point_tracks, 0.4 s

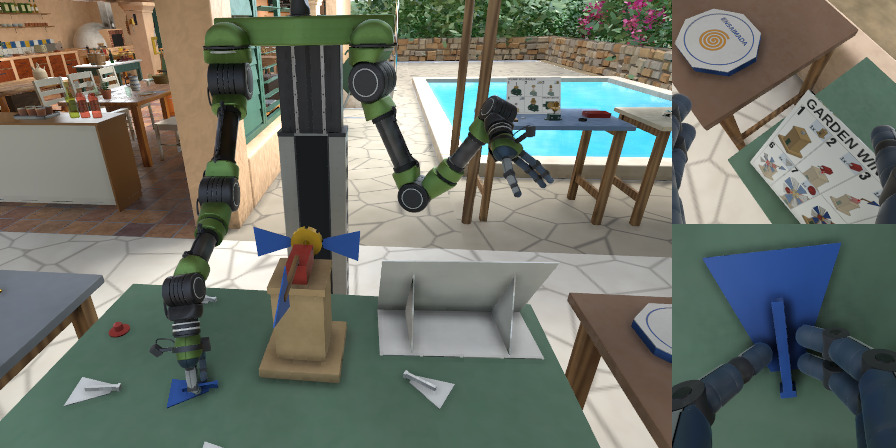R -331 380 1006, 1 88 48, -18 -47 87, 18, tips 0 -18 145, 12 17 147, -12 17 146. L 491 -96 1055, 45 86 -23, -76 24 -60, 126, tips 0 75 145, 12 -74 147, -12 -74 147. Base. Camera 797, -2 -90 -44
0: (187.7, 344.7, 0.949)
1: (195.9, 388.2, 0.990)
2: (197.5, 375.7, 1.022)
3: (0.000, -0.018, 0.145)
4: (0.012, 0.017, 0.147)
5: (-0.012, 0.017, 0.146)
10: (504.2, 145.9, 1.084)
11: (515.6, 190.5, 1.011)
12: (543.9, 179.7, 1.099)
13: (0.000, 0.075, 0.145)
14: (0.012, -0.074, 0.147)
15: (-0.012, -0.074, 0.147)
base: (0.000, 0.000, 0.000)

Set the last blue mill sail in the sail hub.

0: (188.0, 345.3, 0.950)
1: (196.4, 387.3, 0.995)
2: (197.6, 377.5, 1.020)
3: (0.000, -0.013, 0.145)
4: (0.012, 0.012, 0.147)
5: (-0.012, 0.013, 0.146)
10: (504.2, 146.0, 1.083)
11: (515.7, 190.6, 1.011)
12: (544.0, 179.8, 1.099)
